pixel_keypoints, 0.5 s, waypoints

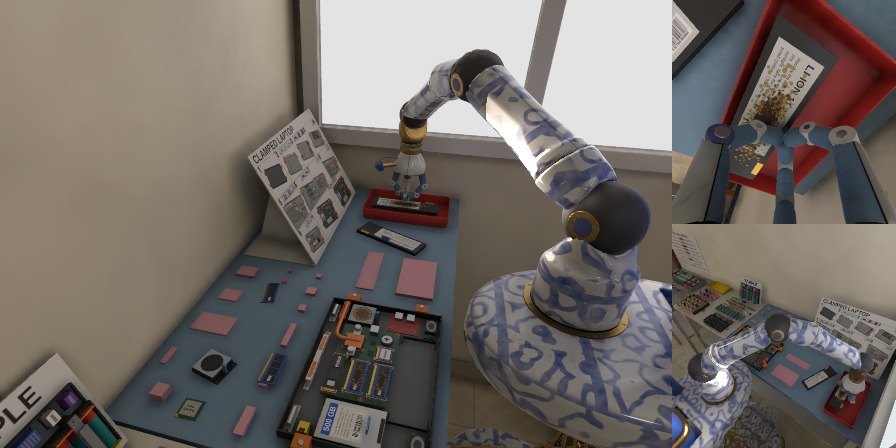R 206 -70 1245, 0 87 50, 27 -48 83, 0, tips 0 -10 132, 5 5 132, -5 5 132. Base. Camera 1401, 0 -87 -50

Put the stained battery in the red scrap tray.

R572420512568480506570472516t500519484i478485474m522485475 B500500500
